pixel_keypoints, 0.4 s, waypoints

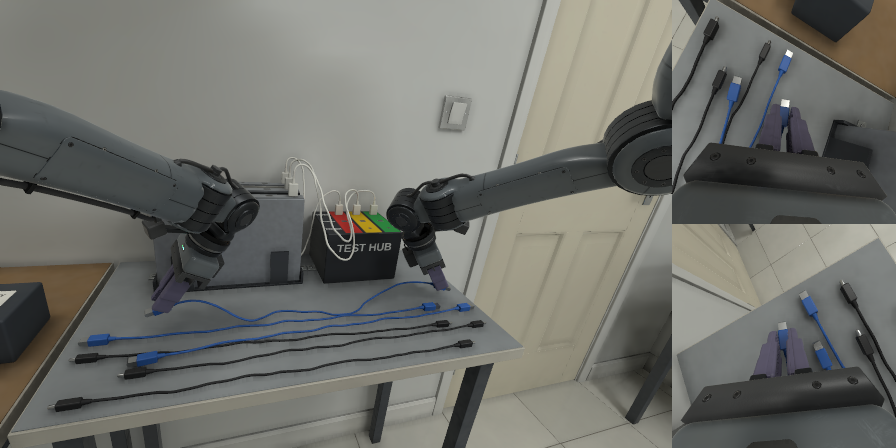R 238 131 746, 45 77 45, 1 50 -86, 14. L -298 131 558, -62 77 14, -46 -50 73, 14. Base. Camera 405, 10 -93 -35

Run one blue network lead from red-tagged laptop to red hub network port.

R580477461585539468585547486 L377441467353523498358534526
